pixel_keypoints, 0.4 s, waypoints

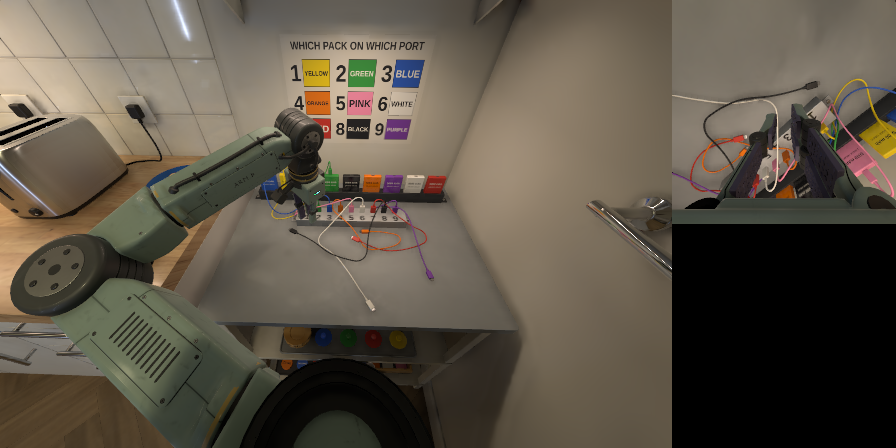R -74 -27 612, -3 56 83, -69 -61 39, 18. Base. Head 1 45. Camera 529, 0 -71 -70

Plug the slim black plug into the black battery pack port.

R453441556465491548452490522 B500500500 E499500
